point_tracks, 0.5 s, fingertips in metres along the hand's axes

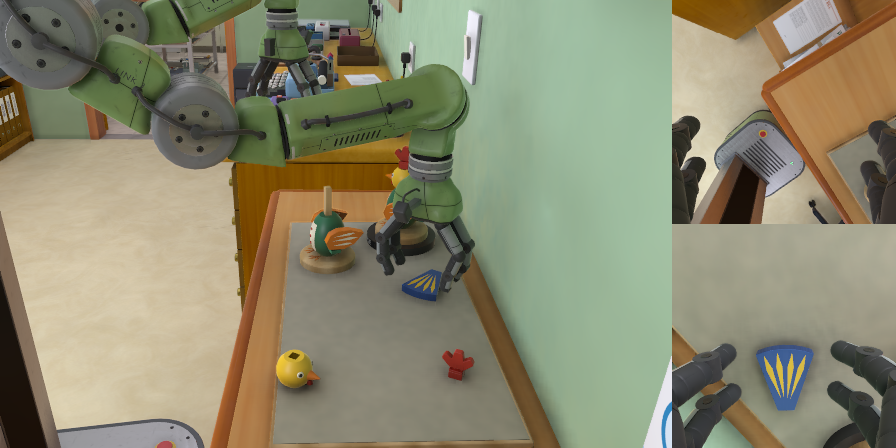R 127 67 877, -1 90 43, -85 -23 47, 73, tips 18 -45 146, 18 45 147, -18 44 146, -18 -45 147. L -102 -235 1181, -1 90 43, 85 24 -48, 126, tips 18 74 147, 18 -74 147, -18 -74 147, -18 74 147. Base. Camera 492, 1 -90 -43
0: (427.2, 193.5, 0.826)
1: (451.0, 277.2, 0.855)
2: (392.8, 260.3, 0.899)
3 thumb: (0.018, -0.045, 0.146)
4 index: (0.018, 0.045, 0.147)
5 middle: (-0.018, 0.044, 0.146)
6 ring: (-0.018, -0.045, 0.147)
10: (282.0, 42.5, 1.129)
11: (314.2, 110.2, 1.146)
12: (255.1, 99.8, 1.216)
13 thumb: (0.018, 0.074, 0.147)
14 index: (0.018, -0.074, 0.147)
15 middle: (-0.018, -0.074, 0.147)
16 ring: (-0.018, 0.074, 0.147)
base: (0.000, 0.000, 0.000)

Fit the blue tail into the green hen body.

0: (426.6, 199.4, 0.831)
1: (446.7, 281.4, 0.863)
2: (395.6, 266.4, 0.902)
3 thumb: (0.018, -0.038, 0.146)
4 index: (0.018, 0.039, 0.147)
5 middle: (-0.018, 0.038, 0.146)
6 ring: (-0.018, -0.039, 0.147)
10: (282.0, 42.6, 1.129)
11: (314.2, 110.2, 1.146)
12: (255.1, 99.8, 1.216)
